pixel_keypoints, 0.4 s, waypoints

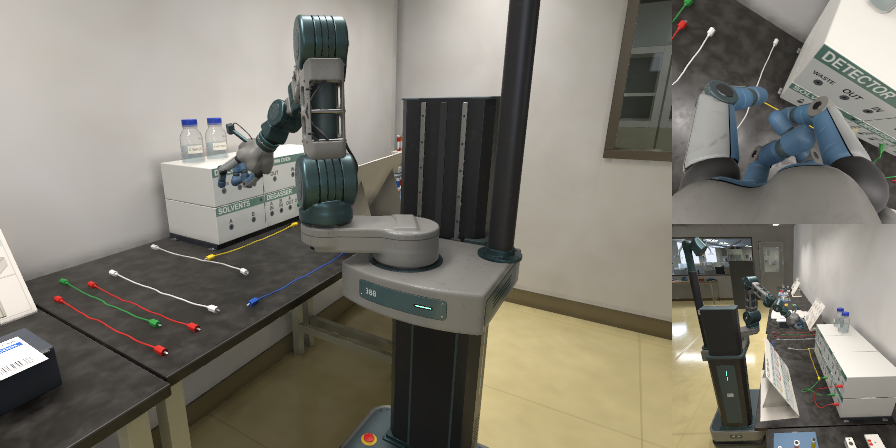R -283 -112 1191, -60 60 52, 68 4 74, 10, tips 0 -41 157, 5 0 151, 0 -12 139, 23 0 98. Base. Camera 1250, -2 -96 -29

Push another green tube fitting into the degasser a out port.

R421396500394439497405440503t500499500i486500489m500507506r500500500 B589500499
